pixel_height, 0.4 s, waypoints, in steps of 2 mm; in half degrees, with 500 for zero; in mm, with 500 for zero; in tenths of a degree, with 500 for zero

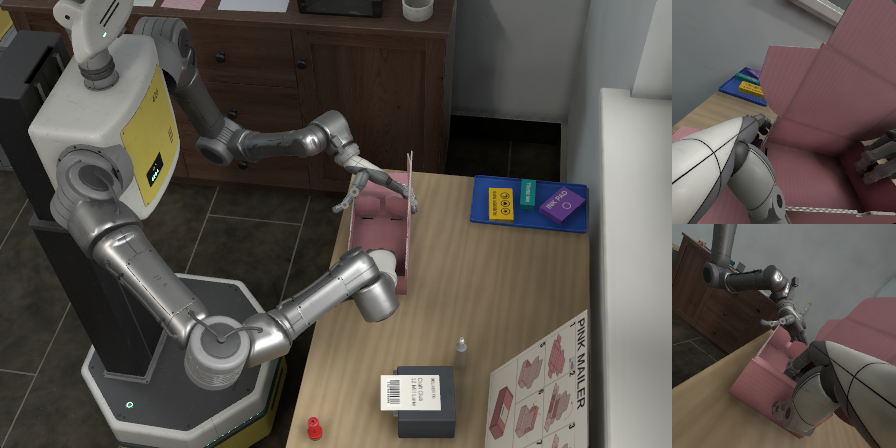R -4 1474 1101, 3 95 30, 12 -31 95, 7, tips 16 37 132, 25 59 134, 6 60 133, -11 47 59. L -3 1472 1285, -5 58 -81, -98 -18 -7, 104, tips 6 39 114, 24 -143 112, 6 -143 112, -12 -143 108. Base. Camera 2259, -5 76 65, 100 6 0

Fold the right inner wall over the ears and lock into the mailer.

R375279391490500503493t503531487i496484493m500486495r500499502 L374215393500500500500t500500501i501502502m500500500r501500500 B500500500
